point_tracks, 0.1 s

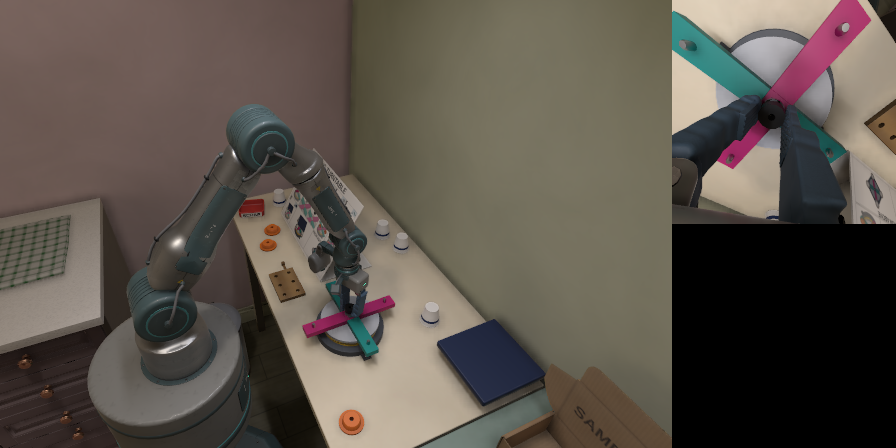R 30 234 1233, 0 80 60, -74 -41 54, 30. Base. Camera 1022, 0 -79 -61
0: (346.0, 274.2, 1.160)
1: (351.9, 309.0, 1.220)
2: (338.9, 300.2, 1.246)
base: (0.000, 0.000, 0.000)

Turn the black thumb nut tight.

0: (347.6, 273.4, 1.163)
1: (348.3, 306.2, 1.228)
2: (345.7, 301.0, 1.244)
